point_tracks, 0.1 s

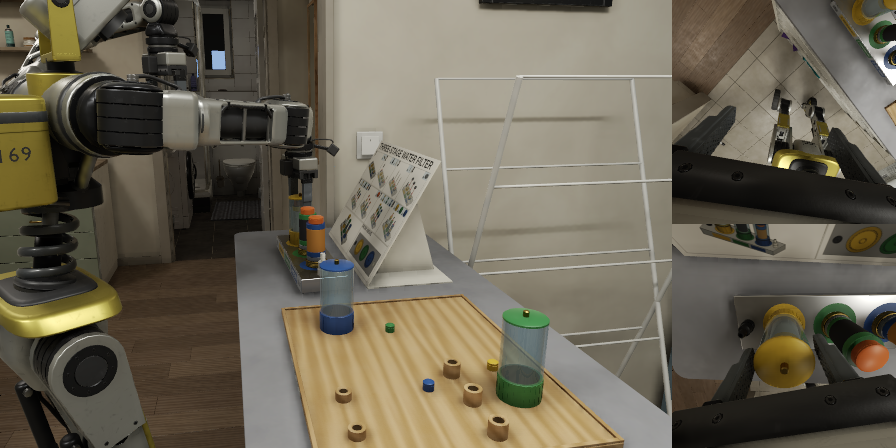R -87 -46 1309, 0 97 25, 46 22 -86, 68. L -379 -259 1210, 0 97 25, 71 18 -68, 110. Base. Camera 414, 0 -97 -25
0: (298.3, 155.0, 1.279)
1: (292.3, 200.8, 1.347)
2: (306.6, 207.7, 1.272)
10: (162.4, 52.5, 1.179)
11: (181.7, 109.1, 1.165)
12: (152.9, 107.4, 1.254)
base: (0.000, 0.000, 0.000)

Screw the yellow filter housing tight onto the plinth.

0: (298.4, 155.0, 1.279)
1: (285.5, 202.0, 1.334)
2: (313.7, 206.4, 1.285)
10: (162.5, 52.5, 1.180)
11: (181.9, 109.1, 1.166)
12: (153.0, 107.4, 1.254)
